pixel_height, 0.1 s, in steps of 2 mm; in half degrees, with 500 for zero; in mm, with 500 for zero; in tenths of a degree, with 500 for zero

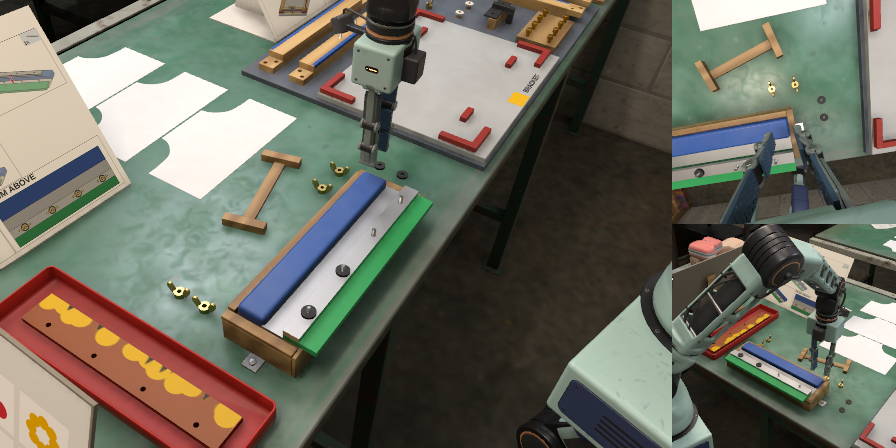R 90 575 756, 0 100 -1, 45 1 89, 34. Base. Camera 1520, 4 70 71, 100 -5 0

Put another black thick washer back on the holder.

R381125471500497500500 B500500500
